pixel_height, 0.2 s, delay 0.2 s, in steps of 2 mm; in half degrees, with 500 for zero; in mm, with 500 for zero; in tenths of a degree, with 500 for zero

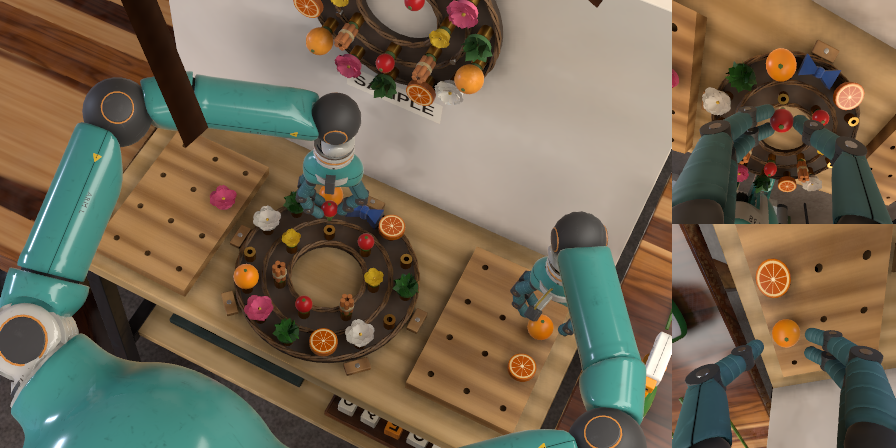R 345 1520 751, 0 100 0, -79 0 61, 45, tips 0 -31 145, 12 31 146, -12 31 146. L 18 1502 932, -1 100 0, 99 1 -14, 19, tips 0 18 145, 12 -18 146, -12 -17 147. Base. Camera 2428, 1 86 51, 100 -2 0

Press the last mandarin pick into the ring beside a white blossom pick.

R544319447500500500501t500500500i500499500m500500500 L330212452500500501485t500496499i500502499m500502499
